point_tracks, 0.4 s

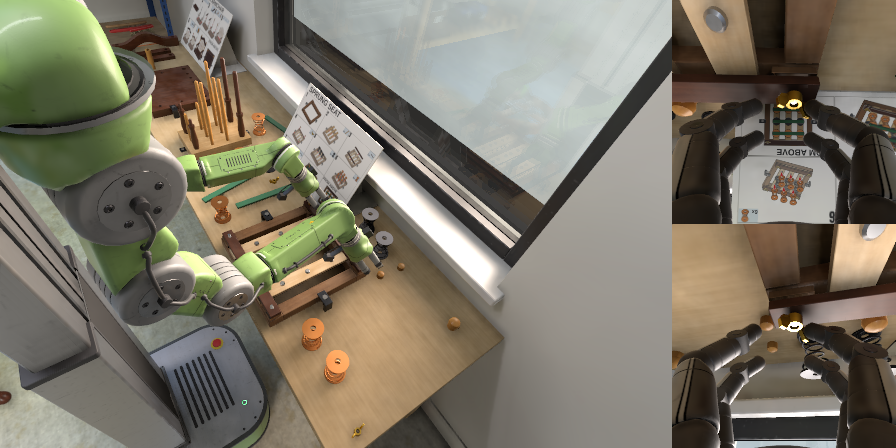R 90 98 1036, 37 44 82, -42 -71 57, 40, tips 19 -29 146, 18 27 146, -18 29 146, -18 -29 147. L -61 -83 1176, 32 39 86, -55 -66 51, 39, tips 19 27 146, 18 -28 146, -18 -29 147, -18 29 146. Base. Camera 911, 9 -66 -75
0: (352.9, 240.7, 0.938)
1: (371.7, 265.5, 1.019)
2: (361.8, 249.4, 1.053)
3: (0.019, -0.029, 0.146)
4: (0.018, 0.027, 0.146)
5: (-0.018, 0.029, 0.146)
6: (-0.018, -0.029, 0.147)
10: (301.2, 178.8, 1.072)
11: (311.4, 191.6, 1.191)
12: (321.0, 203.1, 1.161)
13: (0.019, 0.027, 0.146)
14: (0.018, -0.028, 0.146)
15: (-0.018, -0.029, 0.147)
16: (-0.018, 0.029, 0.146)
base: (0.000, 0.000, 0.000)

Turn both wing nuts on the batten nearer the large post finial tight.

0: (360.3, 251.1, 0.919)
1: (379.3, 276.0, 0.999)
2: (368.3, 258.2, 1.036)
4: (0.018, 0.031, 0.147)
10: (309.2, 185.6, 1.057)
11: (318.4, 197.2, 1.176)
12: (329.1, 210.0, 1.144)
13: (0.018, 0.031, 0.147)
14: (0.018, -0.029, 0.146)
16: (-0.018, 0.030, 0.146)
